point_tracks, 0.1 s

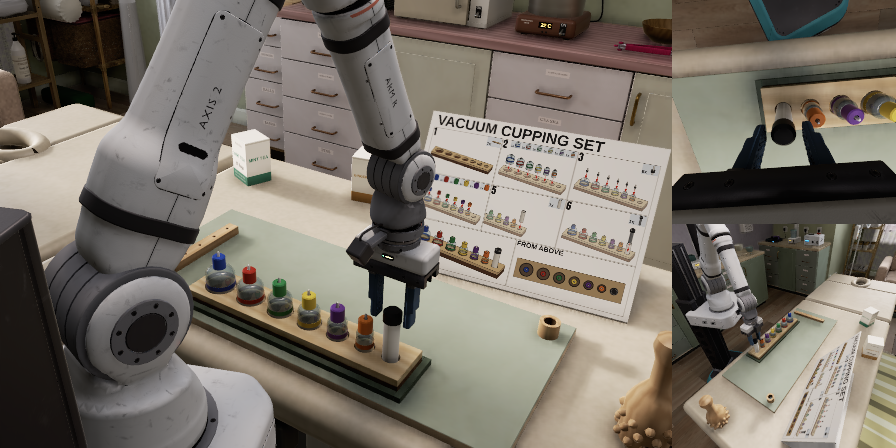R 82 128 948, -1 88 48, -83 -27 48, 43. Base. Camera 698, 1 -88 -48
0: (396.1, 239.7, 0.890)
1: (411.1, 318.7, 0.933)
2: (373.1, 304.2, 0.963)
base: (0.000, 0.000, 0.000)

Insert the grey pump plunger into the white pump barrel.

0: (395.6, 222.2, 0.879)
1: (410.8, 303.0, 0.922)
2: (372.4, 288.8, 0.952)
